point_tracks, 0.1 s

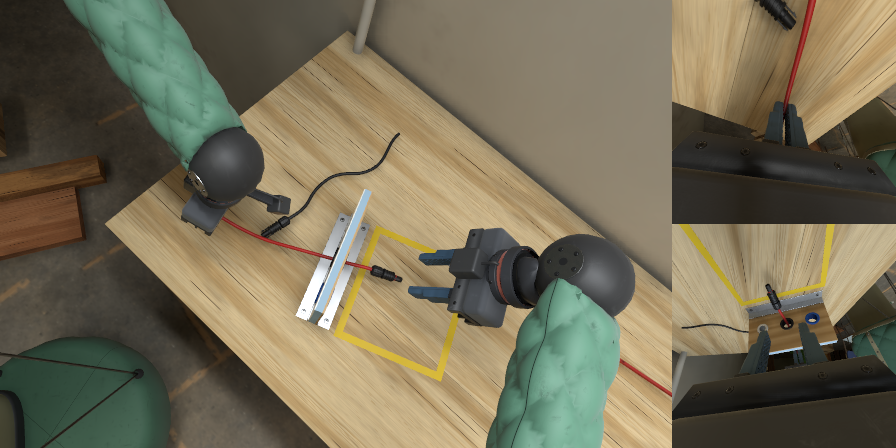R 123 72 599, -60 8 79, -36 86 -37, 40. L -199 -23 693, -34 23 91, -43 82 -37, 5. Camera 717, 13 -34 -93
0: (501.8, 275.8, 0.503)
1: (429.4, 255.6, 0.610)
2: (417.0, 294.5, 0.588)
10: (218.4, 186.1, 0.584)
11: (207.3, 215.4, 0.689)
12: (215.8, 202.6, 0.698)

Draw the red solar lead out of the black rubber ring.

0: (501.9, 275.9, 0.503)
1: (429.5, 255.6, 0.610)
2: (417.0, 294.5, 0.588)
10: (225.9, 190.1, 0.584)
11: (204.2, 211.0, 0.685)
12: (210.9, 200.7, 0.693)
